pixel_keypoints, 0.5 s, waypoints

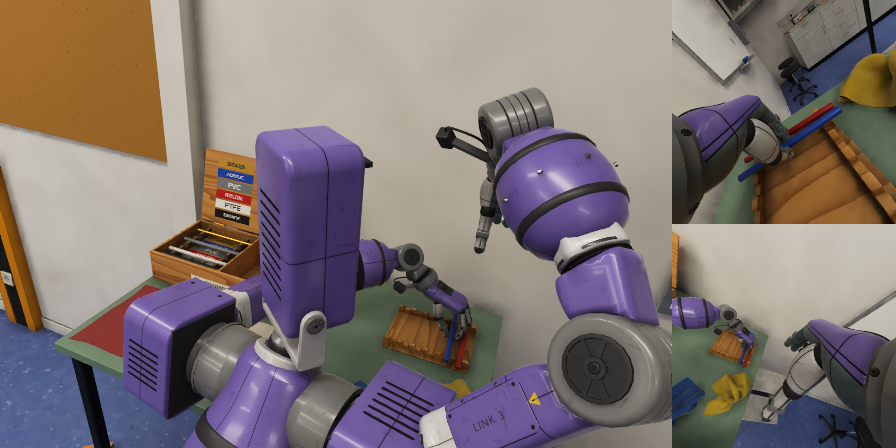R 244 11 733, -7 89 45, 54 -35 77, 96, tips 15 -12 123, 21 106 124, 4 106 125, -13 107 122. L 287 271 1159, 13 92 37, -91 -4 41, 7, tips 15 -36 124, 21 -59 126, 4 -58 125, -13 -57 121. Base. Camera 787, 6 -89 -46

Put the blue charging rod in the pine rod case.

R671401499642530499663490499 L603564481600628481609629484t501489496i500506498m500501499r500502500 B500500500
